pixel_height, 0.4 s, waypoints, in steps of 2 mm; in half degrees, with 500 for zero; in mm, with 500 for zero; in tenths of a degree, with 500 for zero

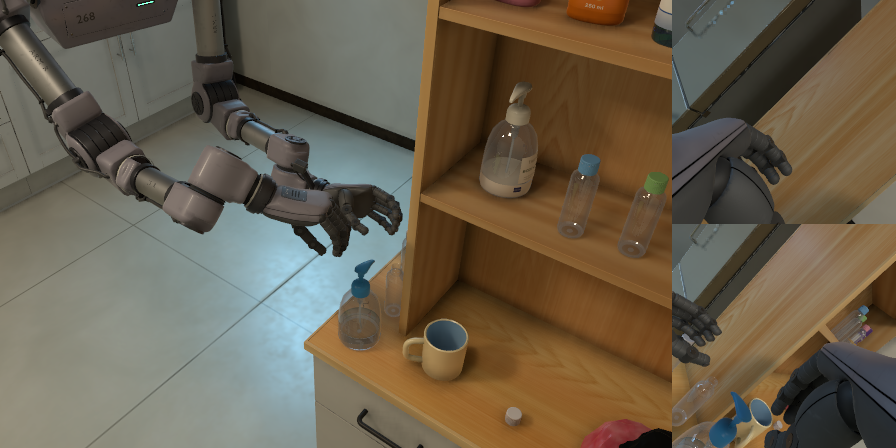R -13 695 809, 36 92 -12, 93 -36 5, 14, tips 15 32 124, 22 61 126, 5 61 125, -12 62 122, -31 63 109. L 80 748 934, 44 9 -90, -90 7 -43, 52, tips 15 -14 124, 23 -80 125, 5 -81 125, -14 -80 122, -35 -81 110. Base. Camera 1837, 0 63 78, 100 0 0

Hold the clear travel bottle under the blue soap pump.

R340248566515517499501t500500500i500500500m500501500r500500500l500501500 L378224541499493508501t500500500i500499501m500500500r500500500l500500500 B500499500
